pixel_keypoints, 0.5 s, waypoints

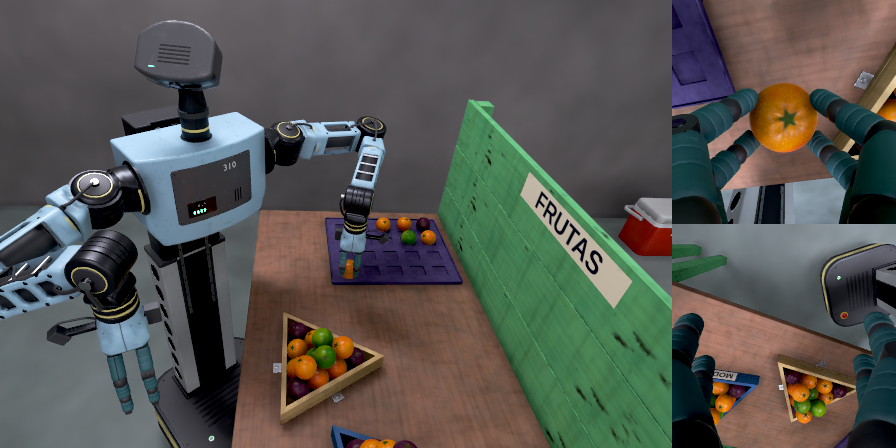R -323 230 673, -8 81 58, -44 -55 71, 112, tips 19 -66 131, 19 66 131, -19 66 131, -19 -66 131. L 38 118 1158, -8 80 59, -12 58 -81, 35, tips 19 26 131, 19 -26 131, -19 -26 131, -19 26 131. Base. Camera 928, 8 -81 -58

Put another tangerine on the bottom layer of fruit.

R285635500 L477567383473629394476612387t500494499i500508498m500508498r500492498 B500500500
